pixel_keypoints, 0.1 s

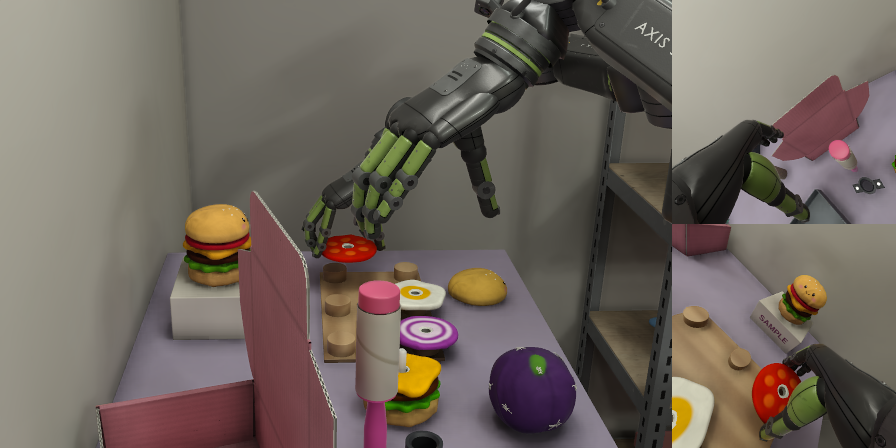R 18 35 1355, -1 93 37, -97 7 -22, 91, tips 15 -8 124, 21 98 126, 4 97 125, -13 94 122, -28 106 101. L 81 -12 739, 0 93 37, 97 -9 24, 96, tips 15 12 123, 21 -106 124, 4 -106 125, -13 -107 122, -28 -104 102. Base. Camera 611, 1 -93 -37

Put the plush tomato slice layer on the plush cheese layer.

R519427457546531460488541456t500518503i500494501m500493500r500500500l500498501 L597277500651470500528488500 B500500500
